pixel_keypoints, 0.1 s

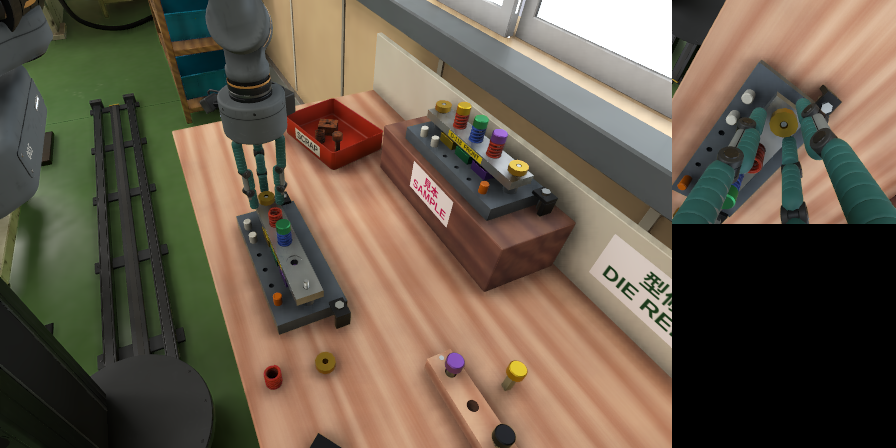R -128 -54 760, -1 71 70, -25 -68 69, 38. Base. Camera 580, 1 -71 -70

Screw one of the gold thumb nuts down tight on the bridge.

R421370500439467506420444494 B500500500
